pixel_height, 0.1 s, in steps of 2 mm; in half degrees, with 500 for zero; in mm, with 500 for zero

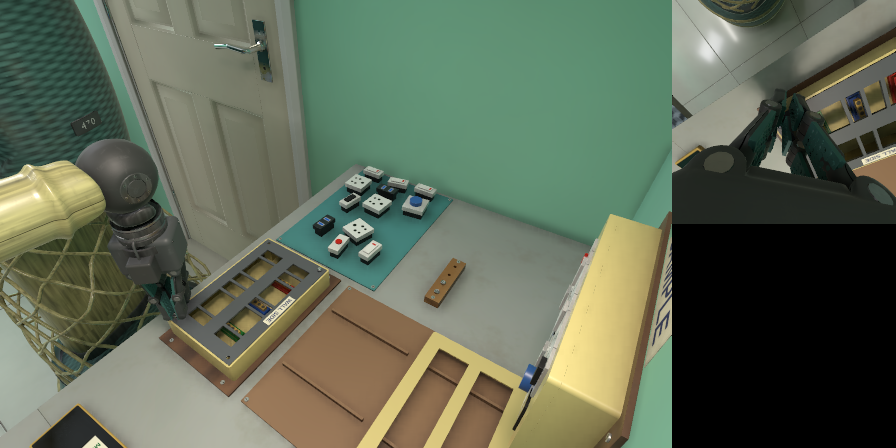R -267 482 407, -1 100 2, 100 0 9, 8. Camera 1321, -2 64 77, 100 4 0

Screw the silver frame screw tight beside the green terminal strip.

R179300419499553500492
